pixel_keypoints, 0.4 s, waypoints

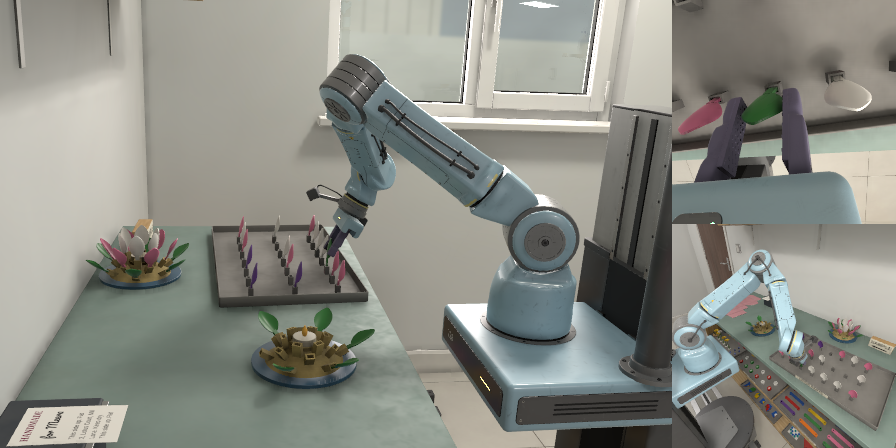R -14 49 1482, -50 85 14, -21 -28 94, 30. Base. Camera 508, 4 -96 -27

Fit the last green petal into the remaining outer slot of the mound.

R521449496495521499492513493 B500500500
